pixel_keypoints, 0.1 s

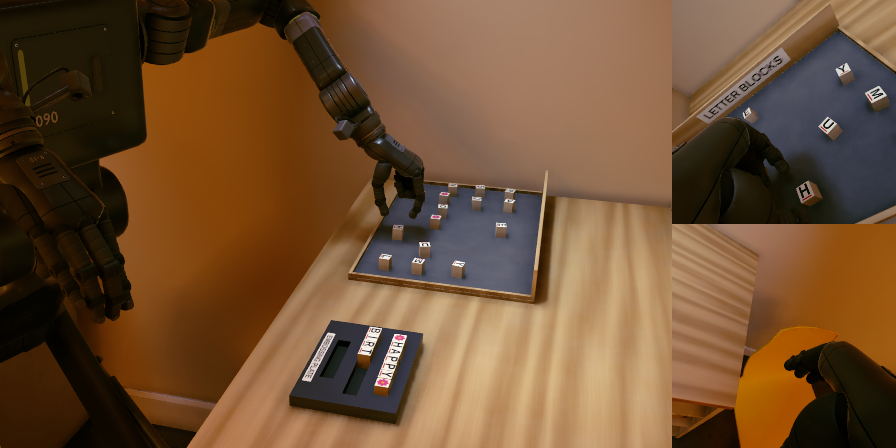R -252 59 789, 0 91 41, 81 24 -54, 96, tips 15 -12 123, 21 106 124, 4 106 125, -13 107 122, -28 104 102. L 113 -25 1435, 0 92 40, -98 -9 20, 21, tips 15 -22 124, 15 -72 125, 6 -43 74, -10 -40 66, -22 -39 59. Base. Camera 619, 0 -91 -41

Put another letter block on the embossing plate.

R230417500210563500284613500 L564394502551487502571489503t500497500i500503500m500500500r500500500l500500500 B500500500
